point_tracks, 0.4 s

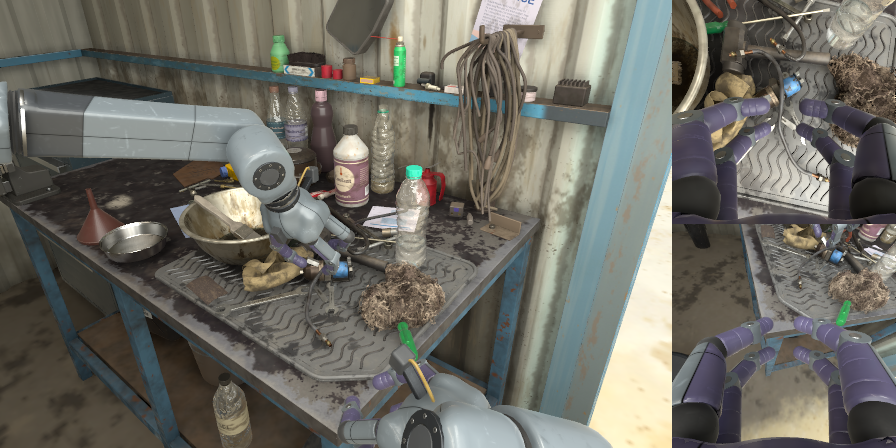R 51 227 564, -36 20 91, 79 -45 41, 25, tips 22 -22 176, 22 22 176, -22 22 176, -22 -22 176. L -33 58 862, 28 55 78, 87 20 -45, 31, tips 22 25 156, 22 -25 156, -22 -27 176, -22 27 176. Camera 539, -4 -88 -47
0: (430.2, 429.1, 0.455)
1: (362.5, 419.6, 0.555)
2: (390.2, 397.2, 0.574)
3: (0.022, -0.022, 0.176)
4: (0.022, 0.022, 0.176)
5: (-0.022, 0.022, 0.176)
6: (-0.022, -0.022, 0.176)
10: (295.0, 217.9, 0.768)
11: (329.1, 257.0, 0.851)
12: (305.8, 250.8, 0.874)
13: (0.022, 0.025, 0.156)
14: (0.022, -0.025, 0.156)
15: (-0.022, -0.027, 0.176)
16: (-0.022, 0.027, 0.176)

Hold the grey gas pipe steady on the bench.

0: (378.5, 402.9, 0.507)
1: (327.9, 377.1, 0.615)
2: (357.6, 363.9, 0.628)
10: (295.0, 218.1, 0.768)
11: (329.2, 257.2, 0.851)
12: (305.8, 251.0, 0.874)
15: (-0.022, -0.026, 0.175)
